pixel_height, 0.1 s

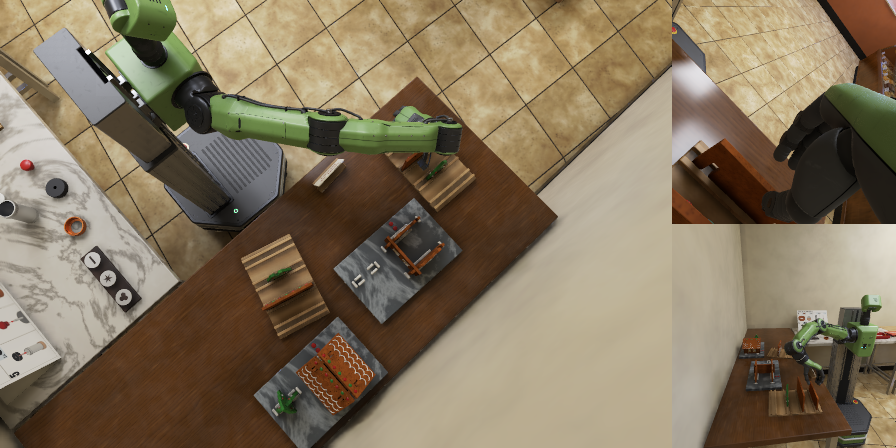R 203 1283 470, 13 98 16, -75 -1 66, 30, tips 15 25 124, 21 69 125, 4 70 125, -12 70 122. Base. Camera 1397, 0 99 16, 100 0 0

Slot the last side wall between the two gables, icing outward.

R406129111500500499499t500500500i500500500m500500500r500501500 B500500500
